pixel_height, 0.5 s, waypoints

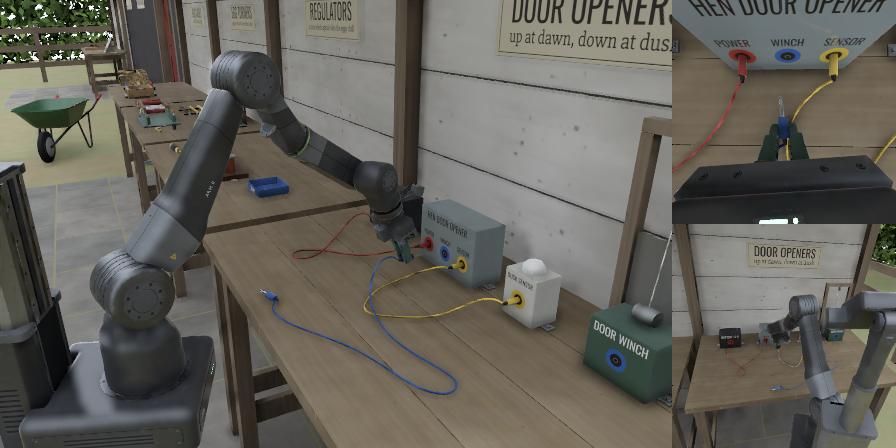R 155 562 1200, 32 93 18, 50 0 -86, 14. Base. Camera 630, -1 37 93, 100 2 0

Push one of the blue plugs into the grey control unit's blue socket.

R422255057500509499486 B500500500
